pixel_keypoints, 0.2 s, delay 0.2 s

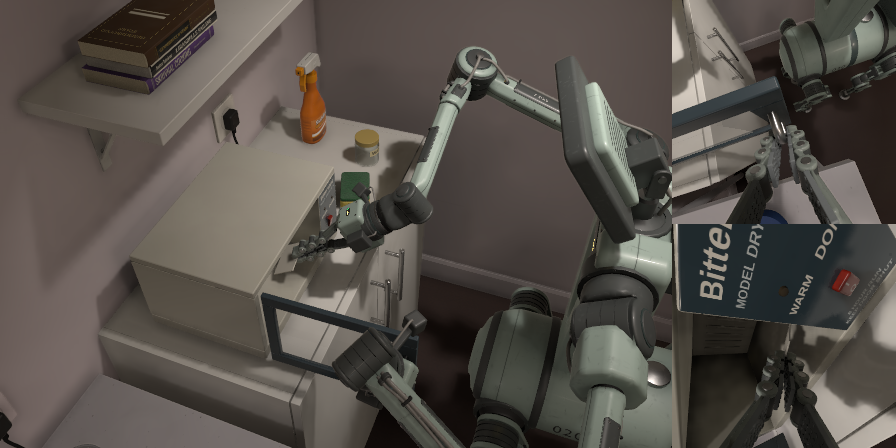R -64 55 1229, -81 37 46, 58 61 54, 1. L 97 245 986, 26 34 90, 87 32 -37, 9. Camera 1779, -4 -71 -70

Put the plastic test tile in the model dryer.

R501513514445538510456554516 L547720500567739502556732498
